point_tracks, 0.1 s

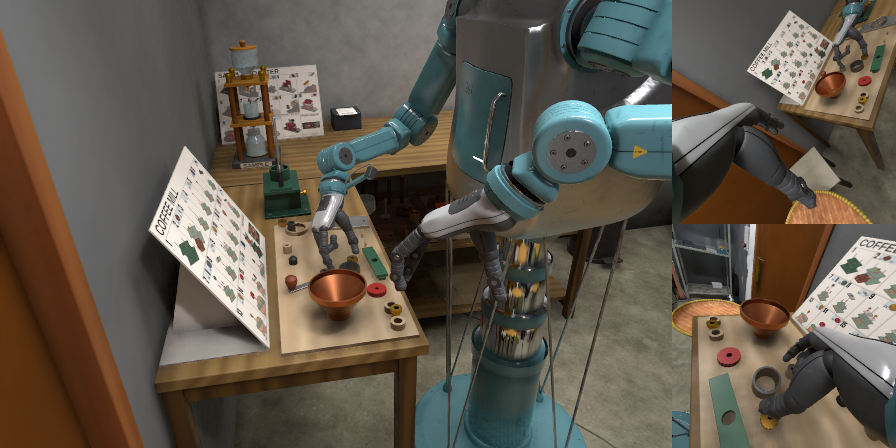R 14 71 1040, 36 92 17, -65 38 -66, 46, tips 15 5 124, 15 88 125, 6 43 74. L 141 75 598, 5 89 45, 93 12 -34, 96, tips 15 12 123, 21 -106 124, 4 -106 125. Base. Camera 588, -5 -89 -46
0: (320.9, 204.5, 1.020)
1: (351.0, 249.5, 1.062)
2: (331.5, 262.4, 1.018)
3: (0.015, 0.005, 0.124)
4: (0.015, 0.088, 0.125)
5: (0.006, 0.043, 0.074)
10: (454.9, 194.8, 0.544)
11: (497.8, 291.3, 0.579)
12: (403.0, 276.1, 0.618)
13: (0.015, 0.012, 0.123)
14: (0.021, -0.106, 0.124)
15: (0.004, -0.106, 0.125)
base: (0.000, 0.000, 0.000)

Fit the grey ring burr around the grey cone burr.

0: (324.9, 209.4, 1.017)
1: (354.4, 254.8, 1.056)
2: (337.0, 266.7, 1.017)
3: (0.015, 0.009, 0.124)
4: (0.015, 0.082, 0.125)
